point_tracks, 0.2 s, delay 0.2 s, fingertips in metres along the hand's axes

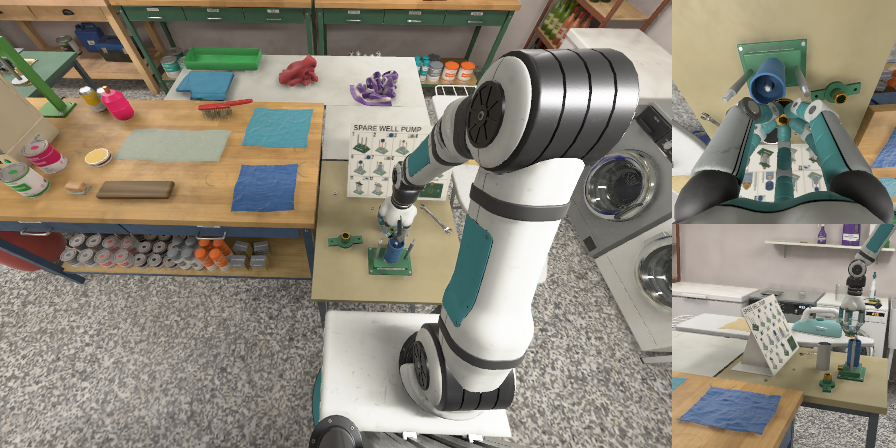R 178 17 868, 0 53 85, -51 -73 45, 13, tips 0 -15 146, 13 -4 147, 8 11 146, -8 12 147, -16 -5 147. Base. Camera 938, 0 -54 -84
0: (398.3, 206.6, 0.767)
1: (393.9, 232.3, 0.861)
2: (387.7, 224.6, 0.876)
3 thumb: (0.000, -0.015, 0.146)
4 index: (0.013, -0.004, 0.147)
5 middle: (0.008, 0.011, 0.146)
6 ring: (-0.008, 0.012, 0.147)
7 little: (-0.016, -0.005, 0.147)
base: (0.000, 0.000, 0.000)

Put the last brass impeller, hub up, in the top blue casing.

0: (405.5, 215.7, 0.768)
1: (399.5, 239.1, 0.864)
2: (395.2, 234.4, 0.874)
3 thumb: (0.000, -0.007, 0.142)
4 index: (0.001, 0.000, 0.139)
5 middle: (0.001, 0.002, 0.140)
6 ring: (-0.002, 0.000, 0.139)
7 little: (-0.002, 0.000, 0.139)
